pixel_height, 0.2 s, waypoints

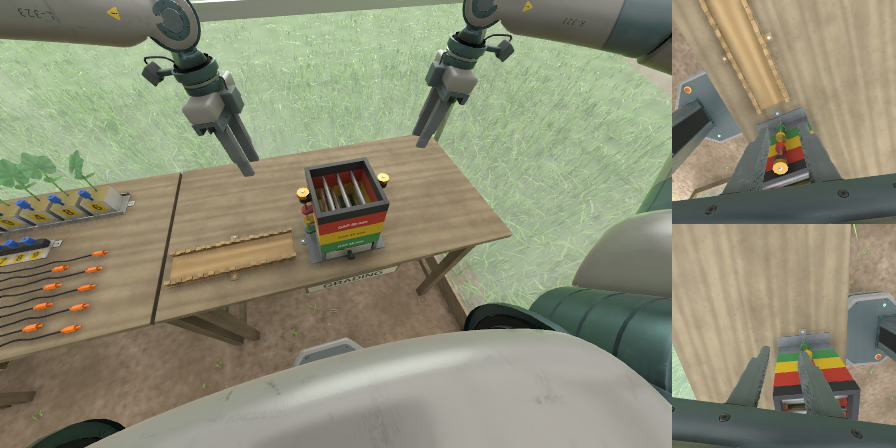R 217 348 513, -14 99 0, -1 0 -100, 40. L -199 348 410, 14 99 0, 1 0 100, 40. Base. Camera 658, 0 82 57, 100 0 0

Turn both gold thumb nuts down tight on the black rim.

done
